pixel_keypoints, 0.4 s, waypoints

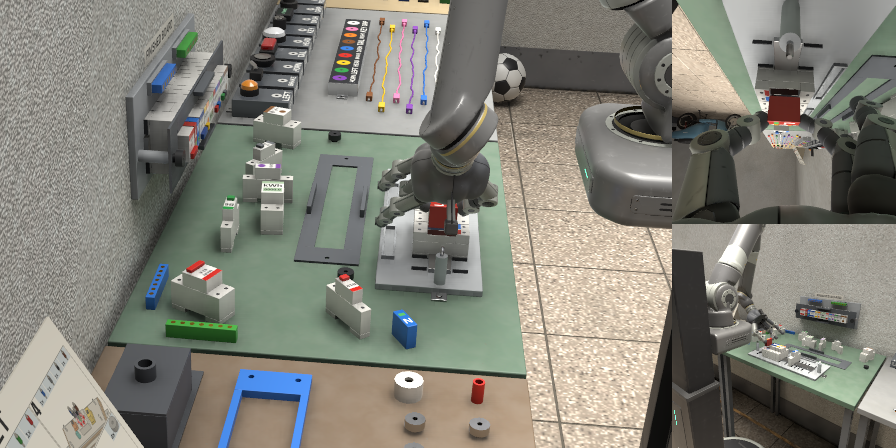R 168 -30 1677, 3 36 93, -100 -7 5, 37, tips 0 -31 175, 30 94 177, 0 29 177, -30 95 176. Camera 837, 4 -89 -45

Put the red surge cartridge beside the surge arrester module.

R611431503619478503592476503t500531488i500500500m500454477
